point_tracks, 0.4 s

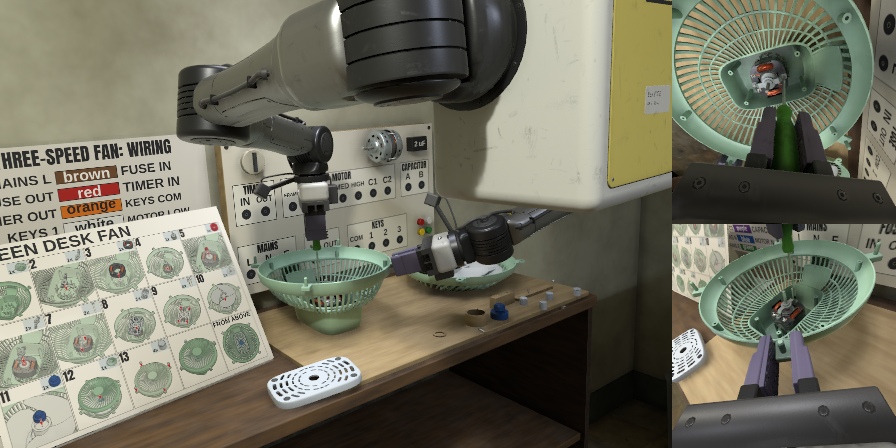R 123 76 1078, -93 28 25, 20 -21 96, 16. L -41 17 1119, 6 98 20, -13 -19 97, 19. Base. Camera 431, -6 -98 -20
0: (460.6, 245.9, 1.048)
1: (398.2, 265.2, 1.061)
2: (399.8, 260.0, 1.095)
10: (310.3, 171.5, 1.095)
11: (313.5, 229.5, 1.138)
12: (315.4, 233.6, 1.100)
base: (0.000, 0.000, 0.000)

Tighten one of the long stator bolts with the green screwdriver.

0: (460.6, 245.9, 1.048)
1: (398.4, 264.7, 1.064)
2: (399.7, 260.5, 1.091)
10: (310.6, 173.4, 1.096)
11: (310.2, 232.3, 1.133)
12: (319.4, 234.5, 1.108)
